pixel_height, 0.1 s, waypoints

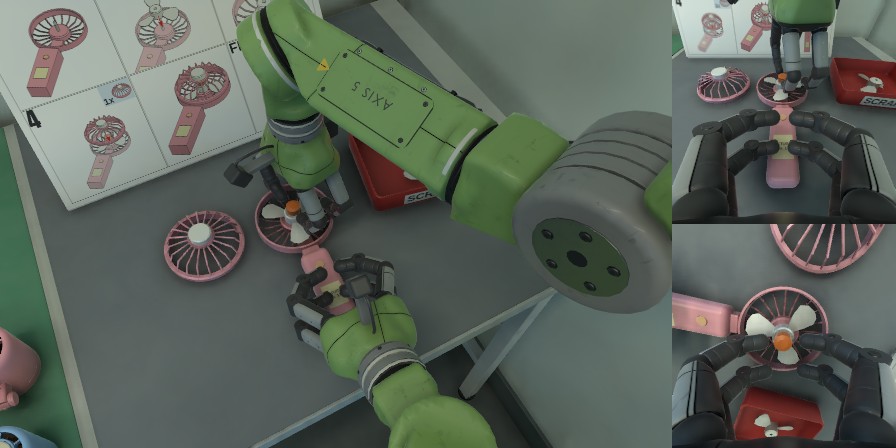R -47 577 396, 0 100 0, -63 0 78, 29, tips 19 -22 131, 18 23 131, -18 22 131, -18 -21 131. L -12 560 280, -35 44 83, 92 0 40, 8, tips 18 12 131, 18 -12 131, -18 -12 131, -18 12 131. Base. Camera 604, -1 85 53, 100 1 0

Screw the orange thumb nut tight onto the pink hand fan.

R303203026500500500498t500500500i500498500m500500500r500500500 L328283033499501500499t500500500i500500500m500503500r500508505 B500500500
